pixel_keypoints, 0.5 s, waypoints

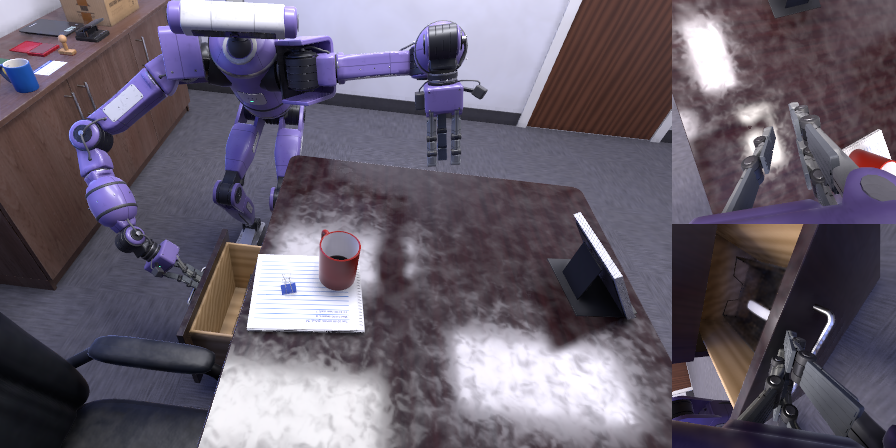R -470 185 1373, 64 56 52, -76 53 36, 0. L 256 -166 973, 12 88 46, -15 47 -87, 28. Camera 1485, 7 -72 -69

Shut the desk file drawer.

R363559498395582497389588499 L605319500606400500604390500
